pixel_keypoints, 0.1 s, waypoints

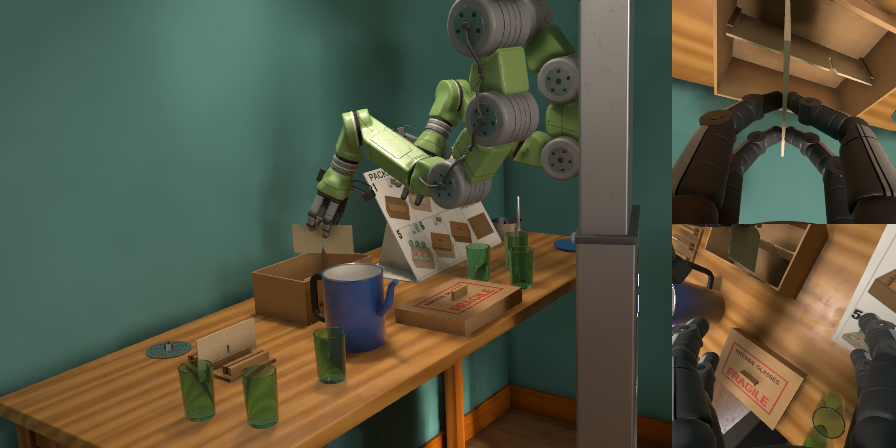R 173 -76 2037, -43 90 -8, 16 16 97, 126, tips 18 -74 147, 18 74 147, -18 74 147, -18 -74 147. L -35 10 1991, -33 87 36, -36 24 -90, 0, tips 18 7 146, 18 -7 146, -18 -7 146, -18 7 146. Base. Camera 640, -7 -97 -23

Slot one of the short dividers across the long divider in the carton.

R593382500 L501453502482523503486520503t500490495i500514493m500516492r500485492 B500500500
